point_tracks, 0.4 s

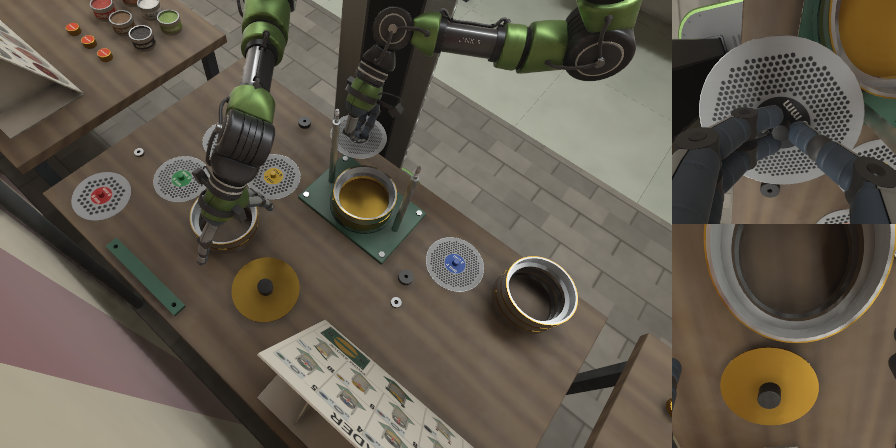R -199 13 834, -5 45 89, 66 -66 37, 126, tips 0 -85 139, 12 84 141, -12 84 141. L 51 -209 945, -6 45 89, -60 70 -39, 4, tips 0 12 145, 12 -9 147, -12 -9 146. Base. Camera 851, 6 -46 -89
0: (223.1, 199.2, 0.727)
1: (206.1, 254.8, 0.807)
2: (261.1, 206.0, 0.861)
3: (0.000, -0.085, 0.139)
4: (0.012, 0.084, 0.141)
5: (-0.012, 0.084, 0.141)
10: (364.0, 91.3, 0.838)
11: (354.7, 133.5, 0.940)
12: (360.8, 127.1, 0.950)
13: (0.000, 0.012, 0.145)
14: (0.012, -0.009, 0.147)
15: (-0.012, -0.009, 0.146)
base: (0.000, 0.000, 0.000)

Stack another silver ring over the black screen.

0: (208.0, 175.4, 0.758)
1: (192.5, 231.4, 0.837)
2: (246.2, 185.8, 0.892)
3: (0.000, -0.084, 0.140)
5: (-0.012, 0.085, 0.141)
10: (381.7, 127.7, 0.794)
11: (371.4, 168.1, 0.896)
12: (374.5, 161.1, 0.905)
13: (0.000, 0.009, 0.144)
14: (0.012, -0.006, 0.146)
15: (-0.012, -0.007, 0.146)
